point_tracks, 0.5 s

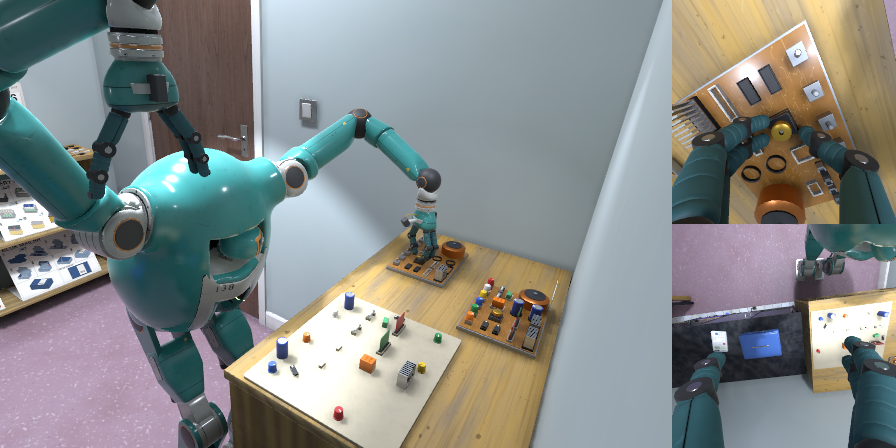R -250 -67 562, -5 92 40, 61 -29 74, 126, tips 0 -75 146, 12 74 147, -12 74 147. L 262 92 1280, -3 93 37, -44 -34 83, 31, tips 0 25 145, 12 -24 146, -12 -23 146. Base. Camera 624, 5 -92 -40
0: (140.0, 81.5, 0.514)
1: (96.6, 185.9, 0.507)
2: (197.7, 164.4, 0.616)
3: (0.000, -0.075, 0.146)
4: (0.012, 0.074, 0.147)
5: (-0.012, 0.074, 0.147)
10: (423.3, 216.4, 1.236)
11: (414.2, 249.3, 1.301)
12: (424.3, 255.9, 1.258)
13: (0.000, 0.025, 0.145)
14: (0.012, -0.024, 0.146)
15: (-0.012, -0.023, 0.146)
base: (0.000, 0.000, 0.000)

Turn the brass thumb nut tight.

0: (140.1, 81.5, 0.514)
1: (96.6, 185.9, 0.507)
2: (197.8, 164.4, 0.616)
10: (424.2, 216.5, 1.236)
11: (415.6, 249.7, 1.299)
12: (423.6, 255.7, 1.261)
13: (0.000, 0.022, 0.145)
14: (0.012, -0.023, 0.146)
15: (-0.012, -0.022, 0.146)
